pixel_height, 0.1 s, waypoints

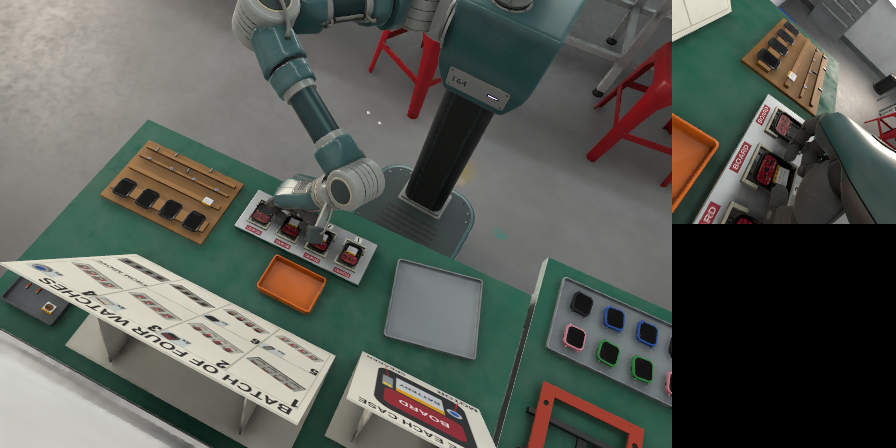R -13 810 446, 0 100 -1, -89 1 45, 16, tips 17 25 107, 18 68 108, 7 44 69, -10 40 61, -21 40 54. Base. Camera 827, 8 87 48, 100 -9 0

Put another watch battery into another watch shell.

R293222017501499500501t500500500i500500500m500500504r500500502l500499503 B500500500
